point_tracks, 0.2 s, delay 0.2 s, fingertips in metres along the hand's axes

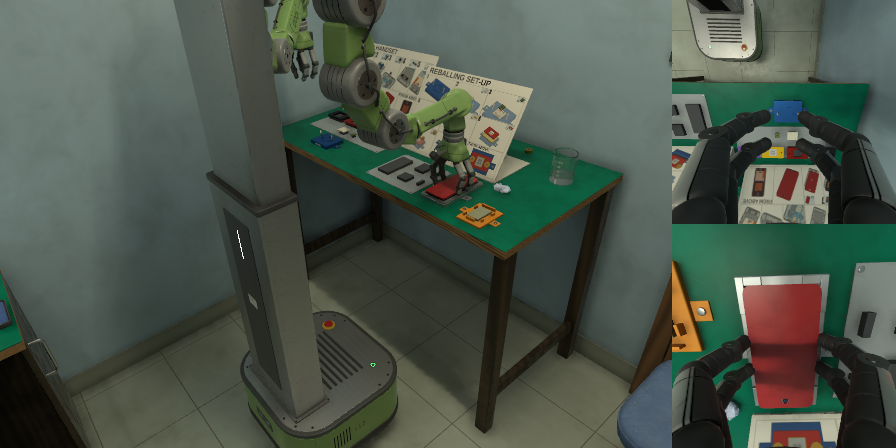R 352 -122 1532, 8 84 54, -61 -39 69, 71, tips 18 -44 147, 18 44 146, -18 44 147, -18 -43 145. L -110 -517 1736, 9 84 54, -60 -39 70, 29, tips 18 23 146, 18 -23 146, -18 -22 146, -18 23 146. Base. Camera 1585, -8 -84 -54
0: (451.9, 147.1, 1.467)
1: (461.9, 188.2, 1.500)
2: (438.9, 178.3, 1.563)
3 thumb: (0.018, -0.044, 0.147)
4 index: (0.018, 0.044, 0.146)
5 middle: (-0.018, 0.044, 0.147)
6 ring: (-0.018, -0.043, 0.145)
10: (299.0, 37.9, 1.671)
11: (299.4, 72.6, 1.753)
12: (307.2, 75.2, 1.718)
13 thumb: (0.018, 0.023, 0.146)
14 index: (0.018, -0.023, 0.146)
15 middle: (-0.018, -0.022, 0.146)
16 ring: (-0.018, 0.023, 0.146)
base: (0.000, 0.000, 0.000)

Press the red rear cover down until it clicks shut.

0: (452.1, 147.4, 1.467)
1: (460.2, 187.6, 1.505)
2: (440.9, 179.3, 1.558)
3 thumb: (0.018, -0.036, 0.146)
4 index: (0.018, 0.031, 0.145)
5 middle: (-0.018, 0.031, 0.146)
6 ring: (-0.018, -0.029, 0.143)
10: (298.9, 38.0, 1.671)
11: (299.3, 72.6, 1.753)
12: (307.2, 75.2, 1.718)
